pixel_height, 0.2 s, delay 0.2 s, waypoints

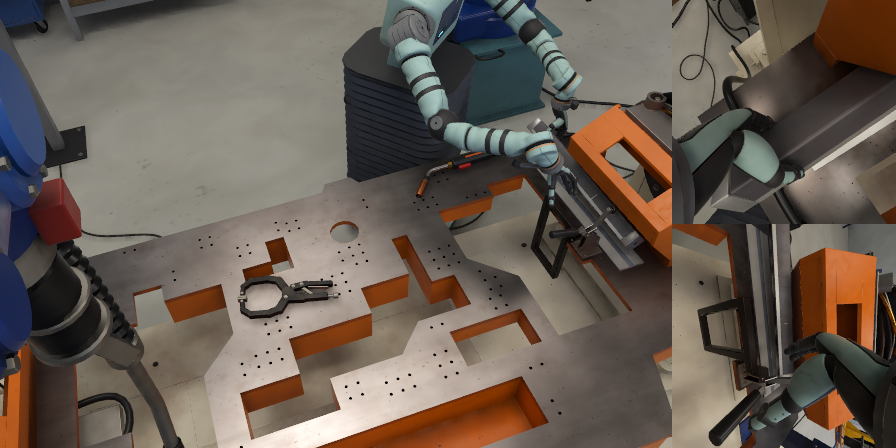R 552 1252 1177, 16 87 -47, 75 21 63, 81, tips 13 -10 103, 17 89 104, 3 89 105. L 623 1371 1550, -60 67 -45, -63 -73 -26, 43, tips 12 -17 104, 16 -73 105, 2 -73 106. Base. Camera 1435, -5 75 66, 100 6 0

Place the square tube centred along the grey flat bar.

R561196184500500500500i500500500m500501500 L549140068500500499485t505463484i501533492m501521495 B500501500
